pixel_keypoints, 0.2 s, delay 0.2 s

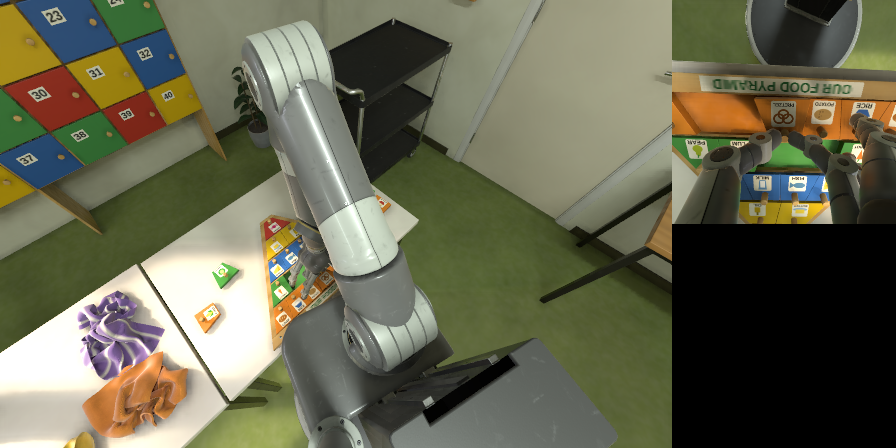R -54 154 944, 0 54 84, -73 58 -37, 6, tips 0 -15 175, 30 94 176, 0 15 177, -30 94 176. Base. Camera 946, 0 -53 -85

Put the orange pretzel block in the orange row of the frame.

R481543500485564499481569503t500520491i500501500m500469484r500500500 B500500500
